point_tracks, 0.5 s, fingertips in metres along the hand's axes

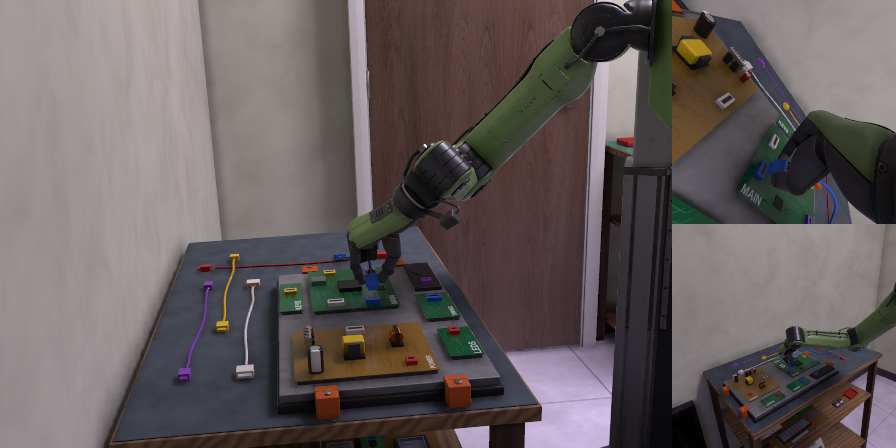R 57 86 1207, -2 81 59, -100 3 -7, 9, tips 16 28 124, 17 60 126, 7 45 62, -10 43 56. Base. Camera 1271, -5 -96 -27
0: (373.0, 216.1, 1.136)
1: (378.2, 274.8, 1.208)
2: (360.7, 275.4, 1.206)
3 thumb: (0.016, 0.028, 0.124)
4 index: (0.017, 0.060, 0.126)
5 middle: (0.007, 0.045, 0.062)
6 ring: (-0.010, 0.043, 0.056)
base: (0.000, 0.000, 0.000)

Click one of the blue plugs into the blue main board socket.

0: (373.6, 218.3, 1.140)
1: (375.1, 276.9, 1.211)
2: (363.1, 277.3, 1.209)
3 thumb: (0.017, 0.045, 0.120)
4 index: (0.019, 0.045, 0.121)
6 ring: (-0.010, 0.042, 0.056)
base: (0.000, 0.000, -0.001)
